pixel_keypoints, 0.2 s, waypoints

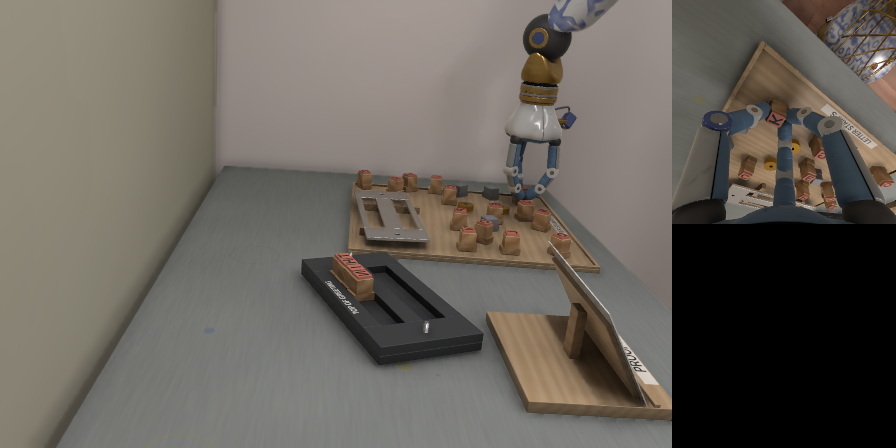R 318 -57 1204, -7 95 31, 10 32 -94, 15, tips 0 -26 147, 9 6 147, -8 6 147. Base. Camera 347, 6 -94 -32

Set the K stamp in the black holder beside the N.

R696344500682446494687451506t500507497i498495498m503495498 B500500500
